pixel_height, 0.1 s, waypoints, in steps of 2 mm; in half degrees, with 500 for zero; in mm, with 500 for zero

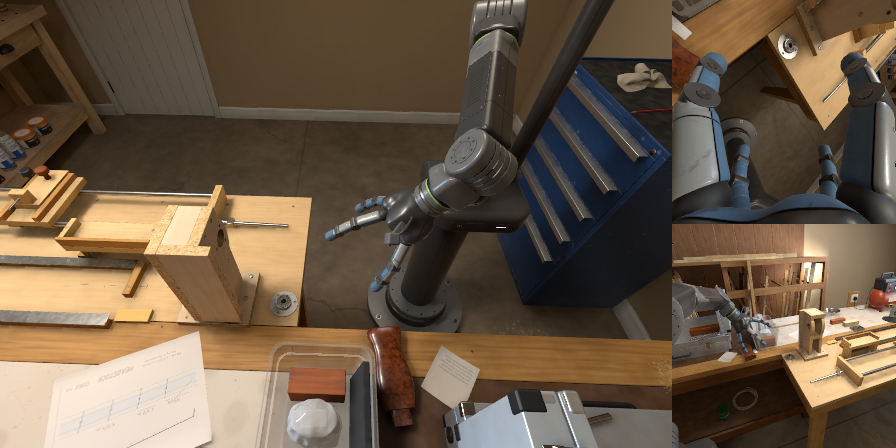R 68 504 377, -56 83 5, -13 -14 98, 150, tips 0 -86 147, 86 0 147, 0 86 147, -86 0 147. Camera 1560, 1 76 65, 100 -1 0

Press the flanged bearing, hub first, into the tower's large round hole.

R357238525491511498500
